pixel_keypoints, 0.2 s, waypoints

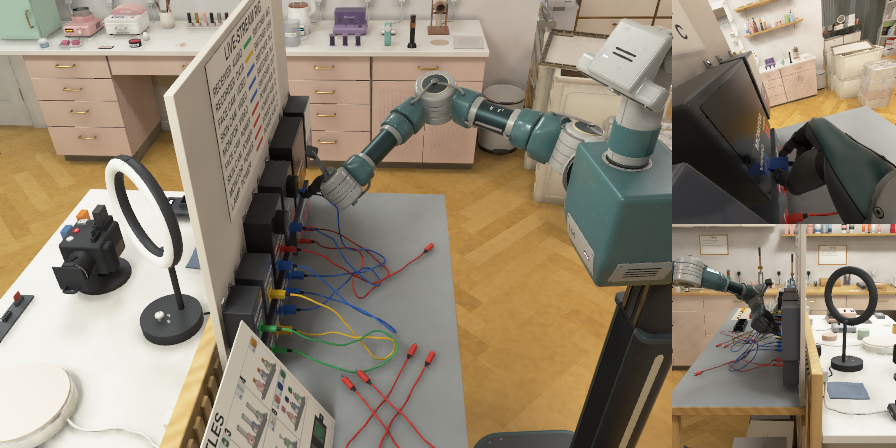R -68 -85 1488, -64 31 71, 50 -53 68, 7, tips 12 31 124, 15 61 126, 7 45 63, -10 43 57, -22 42 51. Base. Camera 972, -3 -81 -58

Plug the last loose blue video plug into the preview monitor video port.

R502422503470450505474445501t503508499i500494498m500500503r500499502l501499502 B500500500
